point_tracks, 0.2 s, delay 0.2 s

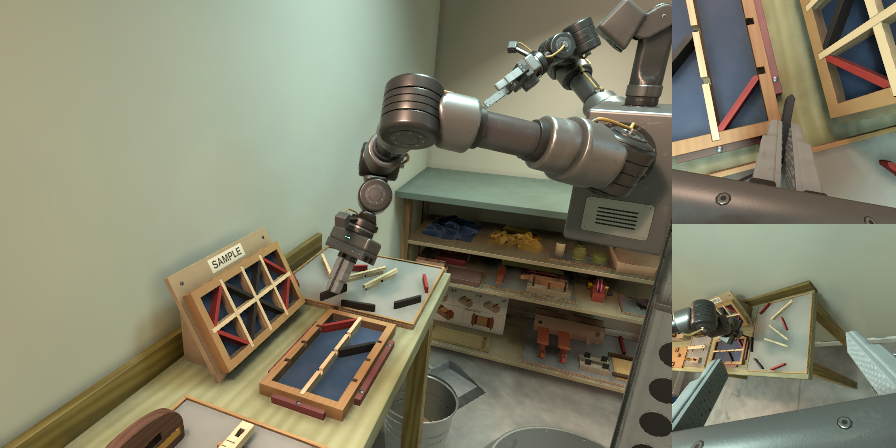R 430 -352 1254, -81 59 0, 8 11 99, 110. L -3 132 974, -41 91 -5, -66 -26 70, 6. Camera 509, 2 -95 -32
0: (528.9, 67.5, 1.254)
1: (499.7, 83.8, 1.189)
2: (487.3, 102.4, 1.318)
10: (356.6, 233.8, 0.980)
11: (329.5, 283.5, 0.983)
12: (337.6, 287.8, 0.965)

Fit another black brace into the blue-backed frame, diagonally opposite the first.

0: (529.0, 67.6, 1.254)
1: (499.7, 83.8, 1.190)
2: (487.4, 102.4, 1.318)
10: (362.1, 252.1, 0.886)
11: (330.7, 305.3, 0.896)
12: (336.2, 309.8, 0.879)
